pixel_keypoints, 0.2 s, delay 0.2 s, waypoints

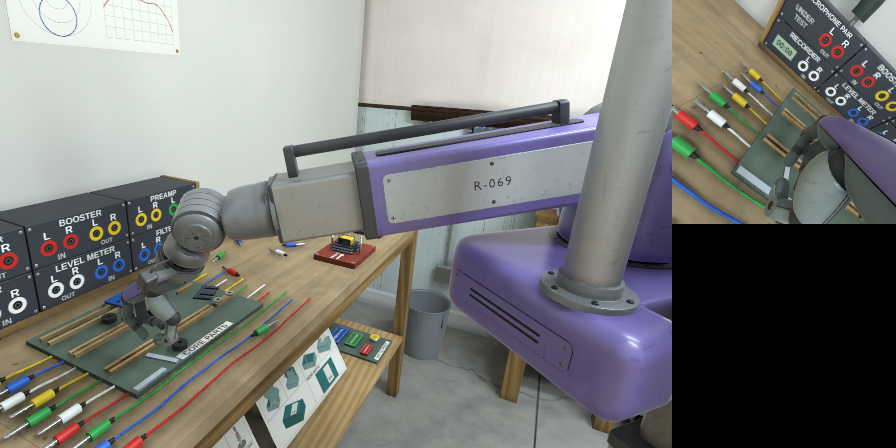R -277 180 658, 3 96 28, -90 -10 42, 2, tips 17 33 104, 18 63 104, 6 36 87, -9 31 79, -18 32 70. Base. Camera 466, 5 -95 -32

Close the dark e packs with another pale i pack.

R301599500319709498307703501t500500500i499500500m500500500r500500499l500500499 B500500500
